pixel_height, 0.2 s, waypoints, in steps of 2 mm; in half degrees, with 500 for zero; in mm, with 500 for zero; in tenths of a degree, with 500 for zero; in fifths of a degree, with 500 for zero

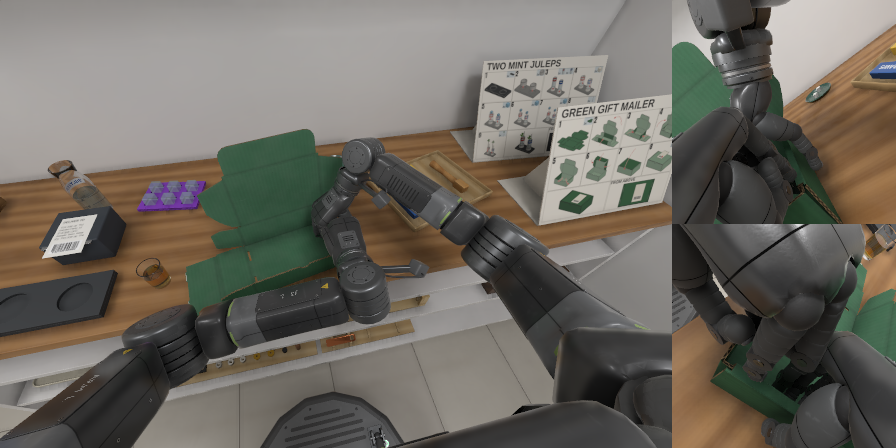R 4 549 424, 16 98 7, -89 18 -41, 21, tips 15 23 124, 21 59 126, 4 59 126, -13 58 121, -28 58 110. L 25 505 375, -9 87 48, 19 49 -85, 0, tips 21 -44 80, 17 -52 126, 6 -44 75, -10 -40 66, -22 -39 60. Base. Head -12 48. Camera 1385, 1 77 64, 100 -1 0

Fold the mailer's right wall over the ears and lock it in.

R337234415501500499479t503531490i499484493m500493496r500496500l500498500 L343242434498499501500t500501501i499498499m500500500r500500500l500500500 B500500500
